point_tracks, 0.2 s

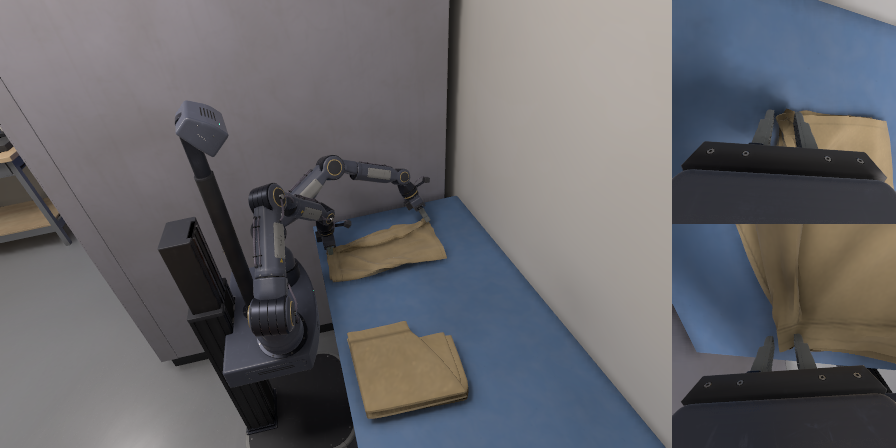R -25 103 1610, 10 63 77, 19 75 -64, 28. L 390 -28 1681, 56 75 35, 8 37 -93, 28. Base. Camera 1049, -14 -80 -58
0: (325.4, 229.9, 1.518)
1: (327.8, 243.2, 1.626)
2: (330.0, 252.3, 1.595)
10: (411.1, 195.1, 1.639)
11: (426.5, 218.5, 1.658)
12: (423.2, 214.6, 1.703)
base: (0.000, 0.000, 0.000)

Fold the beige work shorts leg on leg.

0: (324.8, 226.2, 1.511)
1: (327.3, 239.8, 1.619)
2: (329.4, 248.9, 1.588)
10: (410.9, 191.8, 1.633)
11: (426.3, 215.3, 1.653)
12: (423.1, 211.5, 1.697)
